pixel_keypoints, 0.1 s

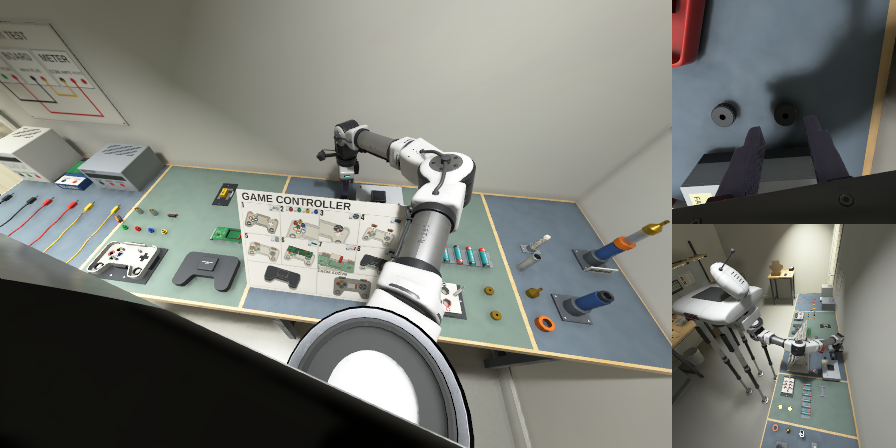R 32 -136 848, -1 60 80, -5 -80 60, 36. Base. Head 21 54. Camera 659, 0 -59 -80

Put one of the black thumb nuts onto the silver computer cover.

R508407505508454506507438505 B500500500
